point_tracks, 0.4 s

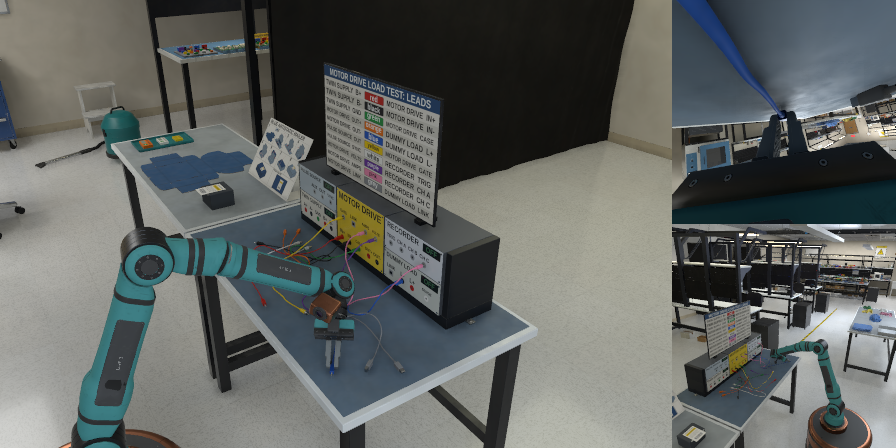R -10 384 1560, -6 88 -47, 100 2 -8, 11. Camera 1070, -2 -89 -46
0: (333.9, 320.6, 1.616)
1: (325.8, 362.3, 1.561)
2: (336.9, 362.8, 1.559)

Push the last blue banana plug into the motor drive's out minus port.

0: (330.8, 301.0, 1.598)
1: (327.7, 342.8, 1.542)
2: (335.0, 342.7, 1.542)
